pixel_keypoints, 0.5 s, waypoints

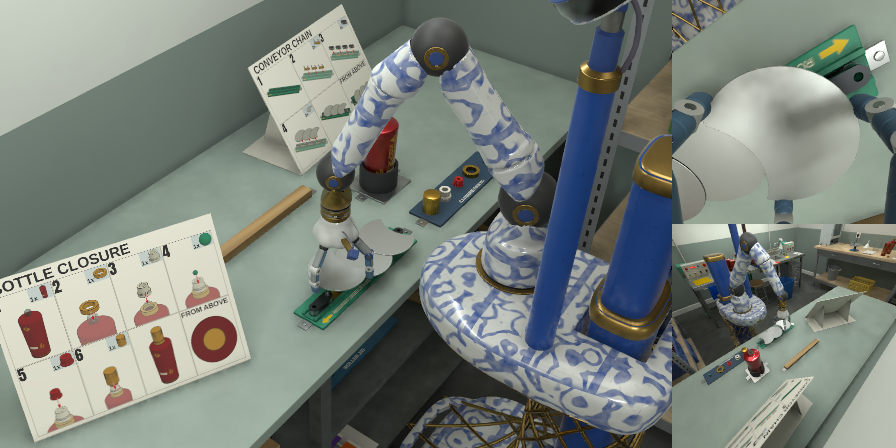R 0 95 1738, 0 77 64, -99 -9 11, 117, tips 0 -70 147, 57 32 147, -56 32 146. Base. Camera 1253, 0 -77 -64

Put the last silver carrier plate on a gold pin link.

R501505502530573501473566501t500508501i489494501m510495501 B500500500
